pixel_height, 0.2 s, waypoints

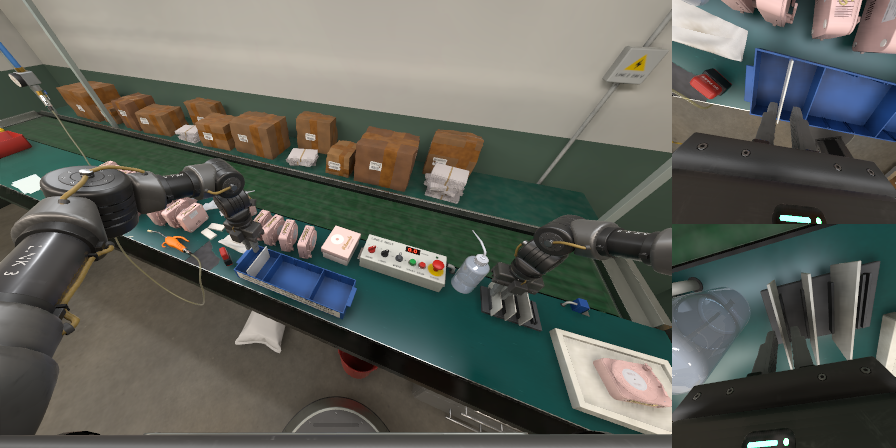R 524 673 342, 0 100 0, 93 0 -37, 20. L -288 609 480, 0 100 1, 92 0 -38, 20. Base. Head 0 46. Camera 743, 0 72 70, 100 0 0

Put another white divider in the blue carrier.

R497293065500500500500 L251246134500500500500 B500500500
